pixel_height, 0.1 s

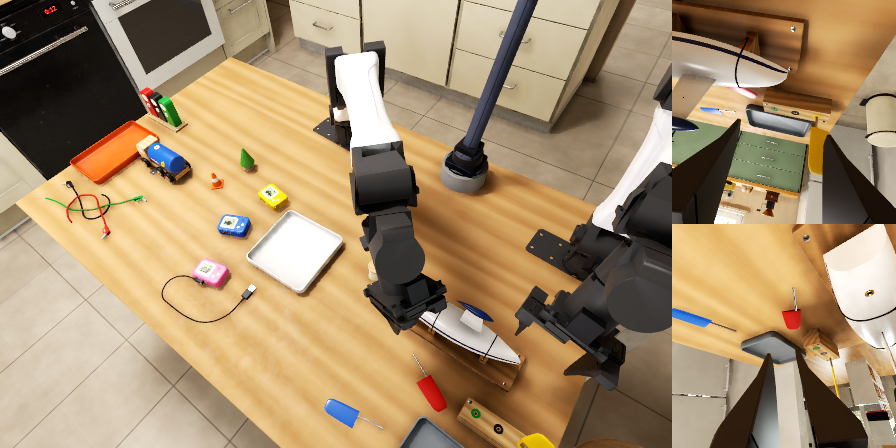R 55 610 252, 23 81 -54, 89 5 46, 21. L 252 590 201, -46 83 -33, 69 10 -71, 75. Camera 711, -6 80 60, 100 8 0

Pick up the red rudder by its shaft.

R409339075503493499500
